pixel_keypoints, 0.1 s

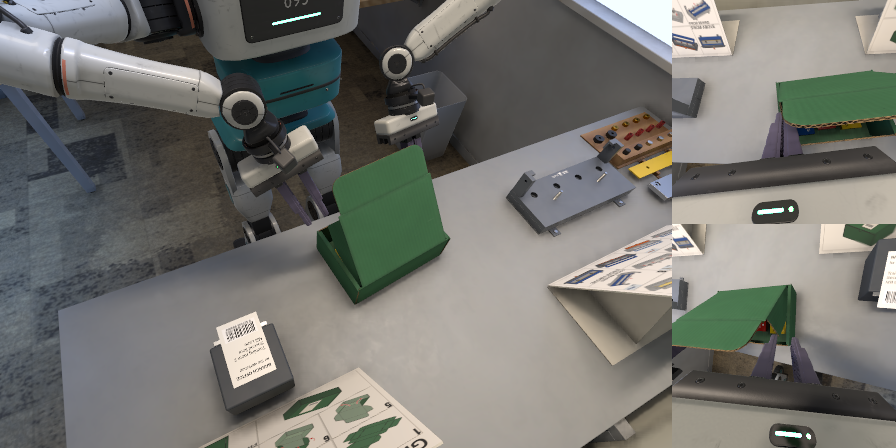R -42 -21 696, 35 58 74, -87 49 2, 26. L 183 -83 800, 26 88 40, -84 42 -35, 2. Base. Camera 749, 6 -55 -83

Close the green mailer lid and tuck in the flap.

R427448454480474461458493486 L571364500578445501584441498 B500500500
